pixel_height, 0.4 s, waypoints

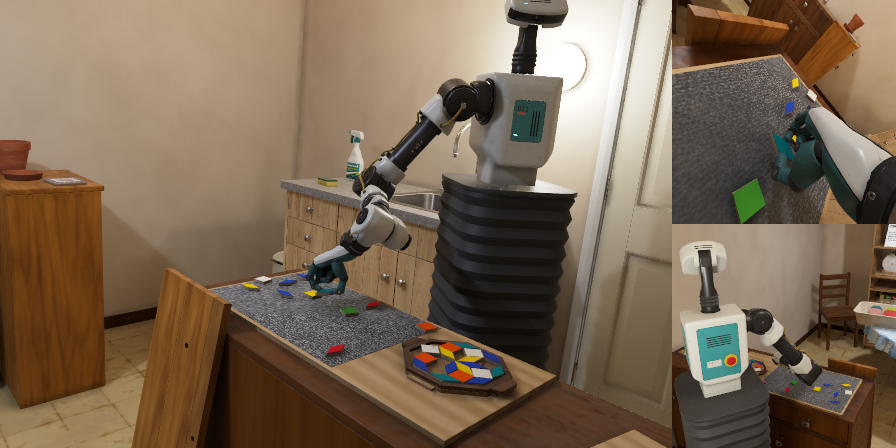R 7 452 1261, 0 100 0, -88 0 47, 9, tips 18 29 106, 18 64 108, 7 43 67, -10 40 59, -21 39 54. Base. Camera 496, 1 21 98, 100 -7 0

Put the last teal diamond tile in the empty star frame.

R351304051500484500491t500505498i501494497m500500497r500500499l500501498 B500500500
